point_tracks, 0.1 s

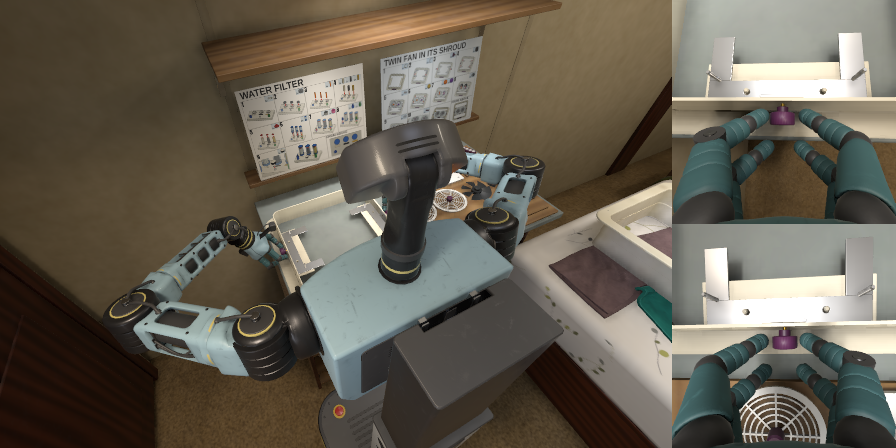R 199 -40 1114, -25 80 54, -39 -59 70, 30, tips 18 -23 131, 19 23 131, -19 21 130, -19 -21 131. L -187 99 1014, 50 38 78, 41 68 -60, 29, tips 19 22 131, 19 -23 131, -19 -18 130, -19 19 130. Base. Camera 828, -6 -69 -72
0: (403.9, 181.8, 1.050)
1: (395.0, 215.7, 1.096)
2: (387.7, 207.6, 1.132)
3: (0.018, -0.023, 0.131)
4: (0.019, 0.023, 0.131)
5: (-0.019, 0.021, 0.130)
6: (-0.019, -0.021, 0.131)
10: (250.3, 241.2, 0.921)
11: (279.1, 259.5, 1.000)
12: (274.5, 248.3, 1.029)
13: (0.019, 0.022, 0.131)
14: (0.019, -0.023, 0.131)
15: (-0.019, -0.018, 0.130)
16: (-0.019, 0.019, 0.130)
base: (0.000, 0.000, 0.000)

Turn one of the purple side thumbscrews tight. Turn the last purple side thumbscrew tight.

0: (413.8, 194.8, 1.019)
1: (394.3, 217.4, 1.107)
2: (388.4, 205.0, 1.119)
5: (-0.019, 0.023, 0.131)
6: (-0.019, -0.022, 0.131)
10: (247.2, 232.2, 0.962)
11: (278.4, 256.9, 0.989)
12: (275.9, 251.8, 1.033)
14: (0.019, -0.022, 0.131)
15: (-0.019, -0.022, 0.131)
16: (-0.019, 0.022, 0.131)
